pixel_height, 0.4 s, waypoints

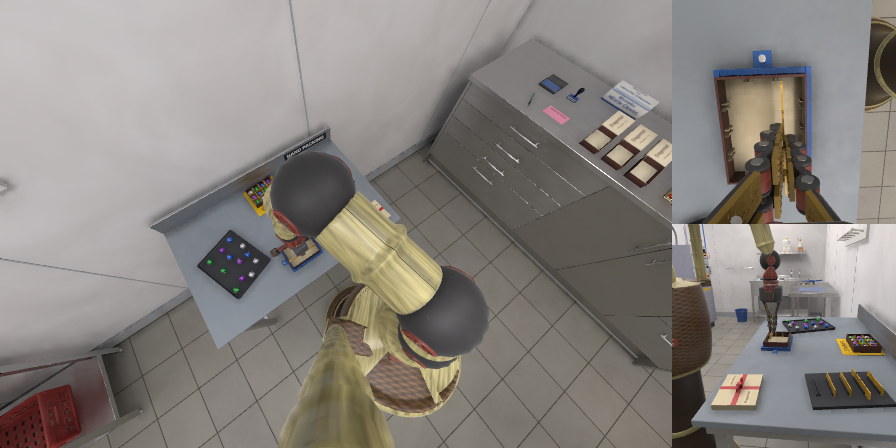R -141 924 232, 0 100 -1, 59 -1 -81, 1. Base. Camera 999, 0 93 36, 100 0 0

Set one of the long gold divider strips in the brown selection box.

R300250067500500500499 B500500500
